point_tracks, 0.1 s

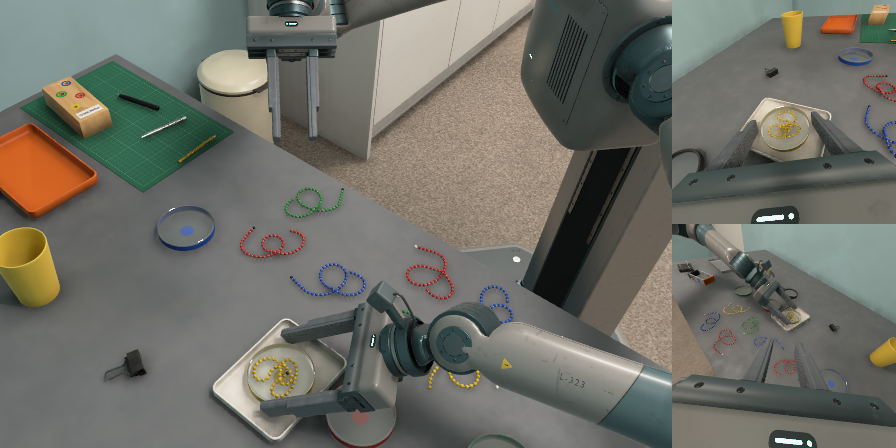R -59 -133 931, 4 99 -13, -100 3 -8, 40. L -70 193 856, -83 25 49, 18 -71 68, 99. Camera 780, 4 -69 -73
0: (291.0, 50.7, 0.946)
1: (314.4, 130.2, 0.933)
2: (272.9, 131.0, 0.929)
10: (359.6, 355.2, 0.797)
11: (292.3, 332.0, 0.896)
12: (270.9, 410.3, 0.815)

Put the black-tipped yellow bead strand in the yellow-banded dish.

0: (291.0, 50.7, 0.946)
1: (314.5, 130.2, 0.933)
2: (273.0, 131.0, 0.928)
10: (359.5, 355.7, 0.797)
11: (292.5, 331.0, 0.898)
12: (270.3, 412.6, 0.813)
